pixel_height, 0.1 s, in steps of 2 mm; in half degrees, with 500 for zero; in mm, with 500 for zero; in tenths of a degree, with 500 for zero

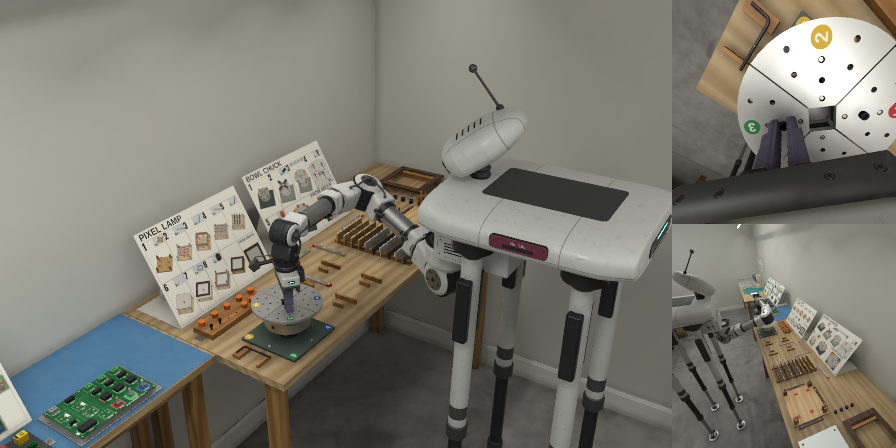R -150 1077 1667, 0 100 0, -27 1 96, 9. Base. Camera 2063, -1 45 89, 100 2 0

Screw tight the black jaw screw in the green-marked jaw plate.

R287305493500563501492
